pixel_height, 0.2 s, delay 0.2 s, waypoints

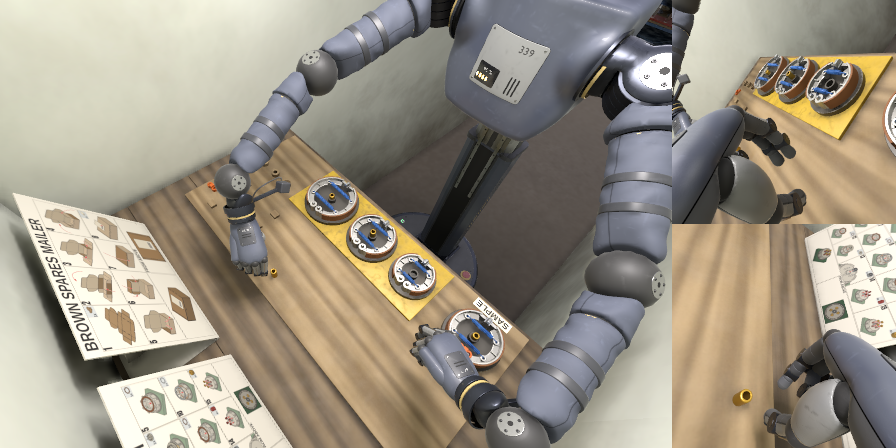R -154 718 352, 0 100 0, 29 0 -96, 12, tips 15 28 124, 15 66 125, 7 43 74, -10 41 65, -21 39 59. L 203 656 135, -17 97 17, 24 21 -95, 31, tips 15 -24 124, 24 -70 125, 7 -70 126, -10 -40 66, -22 -39 60. Base. Camera 800, 3 83 55, 100 -3 0

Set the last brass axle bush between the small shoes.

R270267058501498500504t500497500i500502500m500500500r500500500l500500499 L428354144500499500499t500500500i500501500m500500500r500500499l500500500 B500500500
